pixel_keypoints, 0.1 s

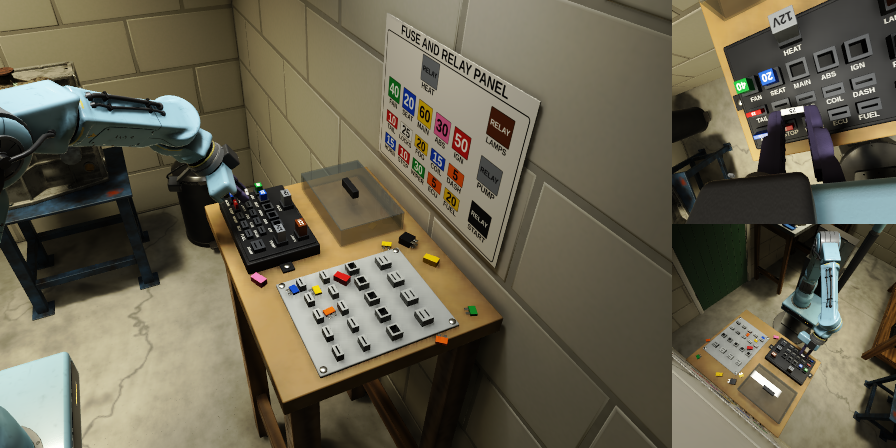R -190 -69 999, 48 51 72, 30 67 -68, 17. Base. Camera 1509, 0 -78 -63

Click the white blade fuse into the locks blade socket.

R359397524402440513405448524 B500500500
